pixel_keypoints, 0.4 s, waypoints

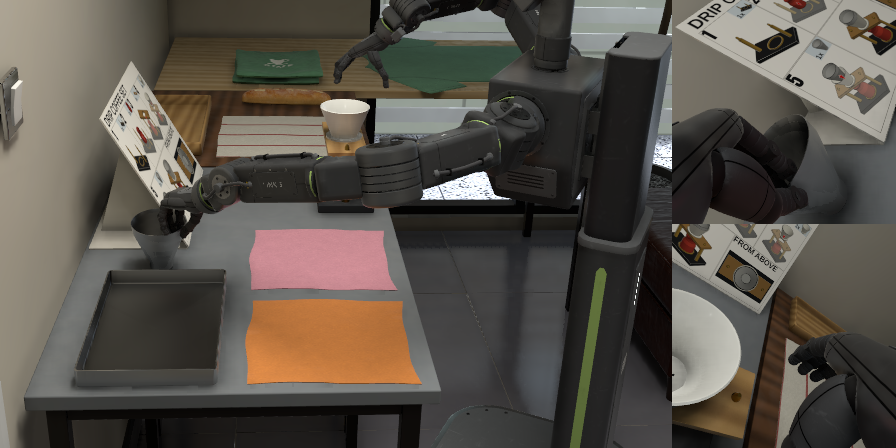R 57 -314 2090, -3 91 41, -97 -13 22, 81, tips 13 -16 100, 18 95 100, 3 96 102, -10 96 99, -23 93 82. L -283 11 1699, -28 78 55, 76 54 -37, 0, tips 14 -31 105, 19 -43 106, 4 -42 105, -11 -44 103, -23 -40 91. Base. Camera 795, 2 -91 -41

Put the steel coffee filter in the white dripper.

R526209500545292500504286500t501500500i500500500r500500500l500500500 L366328482t499481493i498511495m500503498r501503498l500499501
